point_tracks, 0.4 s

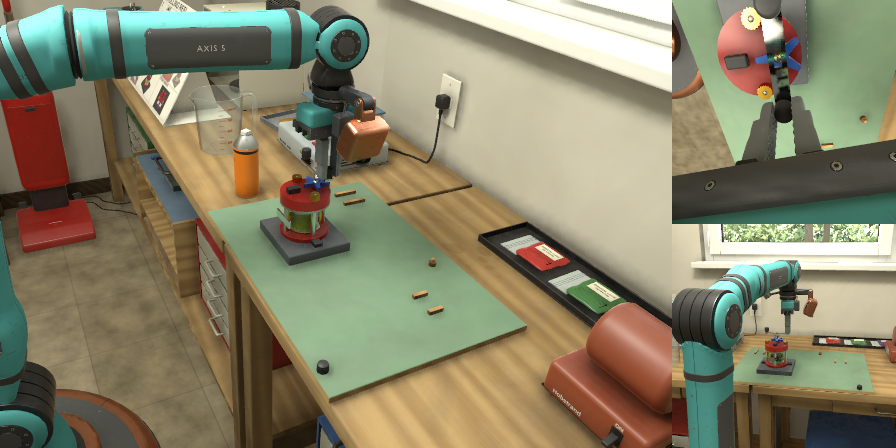R -13 -94 1012, -6 85 52, 82 -25 51, 16. Camera 621, 6 -85 -52
0: (331.3, 102.2, 0.950)
1: (318.5, 171.0, 1.003)
2: (336.0, 166.7, 1.022)

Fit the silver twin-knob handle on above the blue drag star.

0: (330.5, 109.8, 0.956)
1: (322.2, 176.8, 1.013)
2: (331.7, 174.3, 1.023)
